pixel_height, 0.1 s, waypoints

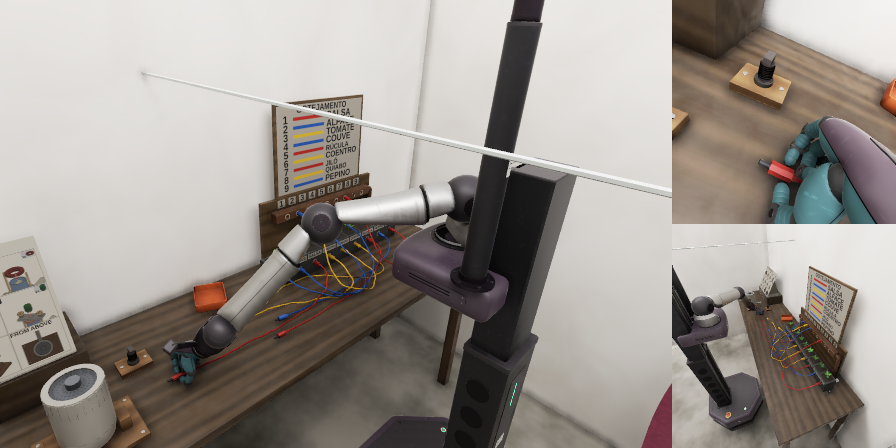R -384 837 789, -22 96 -20, -66 0 75, 11, tips 17 29 106, 18 66 108, 6 44 74, -10 40 66, -21 39 60. Base. Camera 834, 1 43 90, 100 -3 0

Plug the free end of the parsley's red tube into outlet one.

R179378000500500500493t500505500i500495500m500500499r500500500l500500500 B500500500
